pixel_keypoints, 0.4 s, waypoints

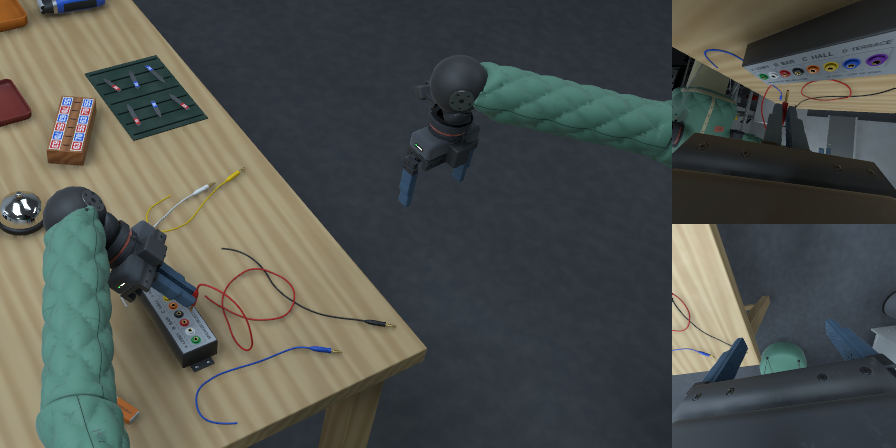R 161 -65 1592, -12 70 70, 79 -36 50, 110. L -226 108 1451, 69 56 46, 10 -70 71, 7. Camera 1214, 12 -70 -70

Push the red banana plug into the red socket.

R609358500 L270573499342609498341624501
